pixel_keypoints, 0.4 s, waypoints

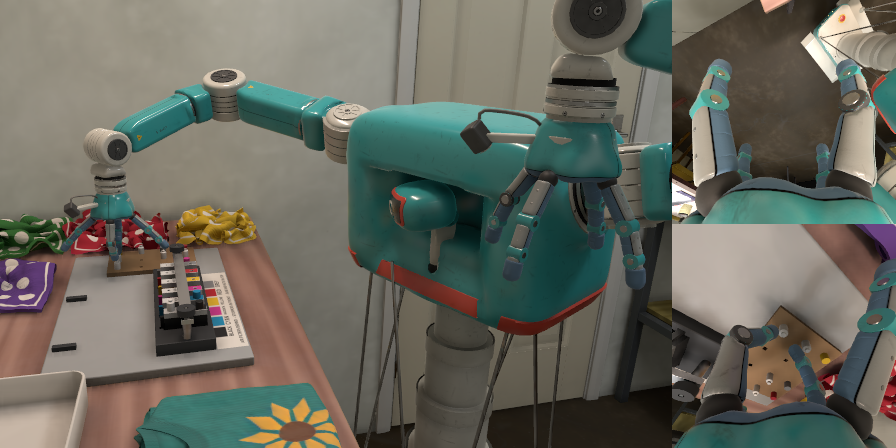R -446 57 1194, -3 96 29, -18 -29 94, 20, tips 0 -17 123, 96 0 108, 0 17 123, -96 0 108. L 210 27 558, -3 96 29, -64 -24 73, 126, tips 0 73 123, 73 0 123, 0 -73 123, -73 0 123. Base. Camera 488, 3 -95 -30

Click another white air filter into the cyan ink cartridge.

R277469504280559501284547506i501500500m500500500r500500500 L738352500 B500500500
